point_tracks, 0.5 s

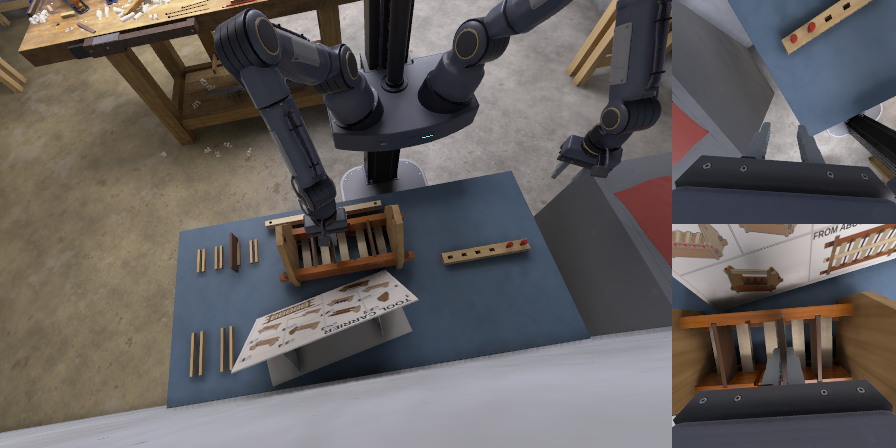R -14 50 894, 13 56 82, -98 19 3, 7. L 612 -127 823, 10 41 91, -89 -37 27, 38. Base. Camera 947, -10 -41 -90
0: (323.5, 216.5, 0.795)
1: (334.8, 239.6, 0.893)
2: (325.7, 241.3, 0.894)
10: (594.6, 146.8, 0.714)
11: (553.2, 171.8, 0.831)
12: (576.8, 179.0, 0.815)
base: (0.000, 0.000, 0.000)

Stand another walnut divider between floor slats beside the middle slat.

0: (324.2, 219.0, 0.809)
1: (334.0, 241.7, 0.907)
2: (327.3, 242.9, 0.908)
10: (594.5, 146.9, 0.714)
11: (553.2, 171.9, 0.831)
12: (576.8, 179.0, 0.815)
